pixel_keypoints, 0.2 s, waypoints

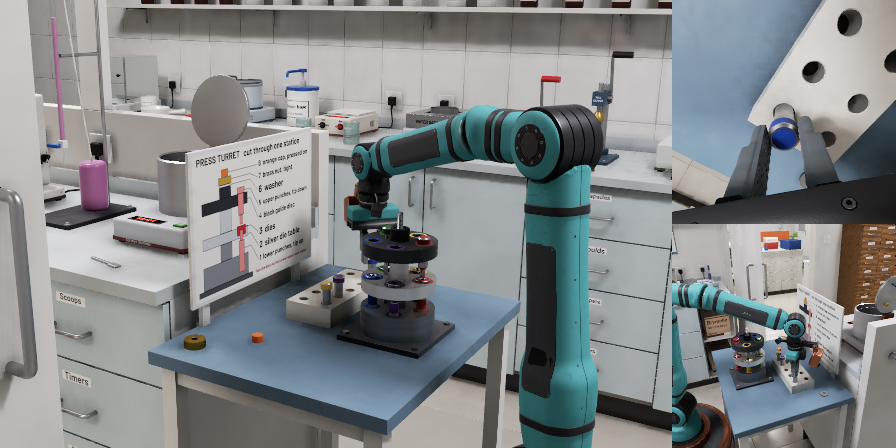R 83 77 1871, -1 97 26, -96 7 -27, 25. Camera 1442, 1 -97 -26

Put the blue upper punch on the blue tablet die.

R537455496540532495532532498
